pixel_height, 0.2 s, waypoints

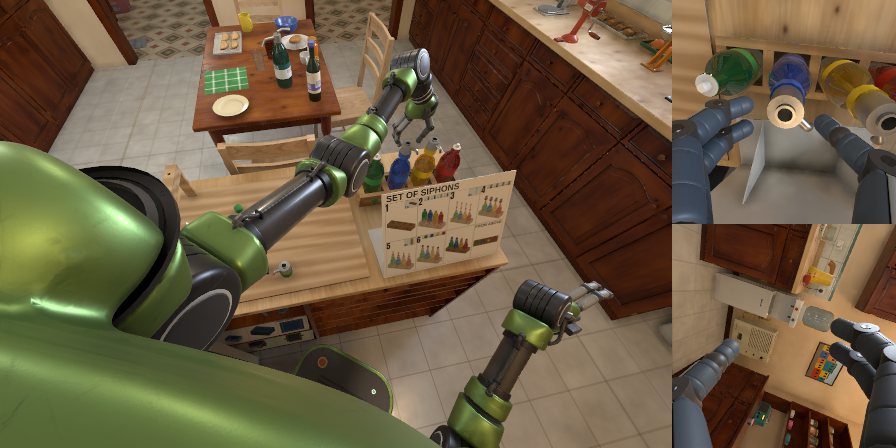R 604 635 164, 94 24 25, 12 -90 41, 80, tips 0 -49 146, 12 48 147, -12 48 147. L 237 568 677, -7 100 -2, 98 7 18, 53, tips 0 36 146, 12 -34 146, -12 -34 146. Base. Camera 835, 0 85 53, 100 0 0

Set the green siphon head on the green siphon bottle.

R588304207500500500501t500501500i500501500m500501500 L409136274500500500501t500500500i500500500m500500500 B500500500
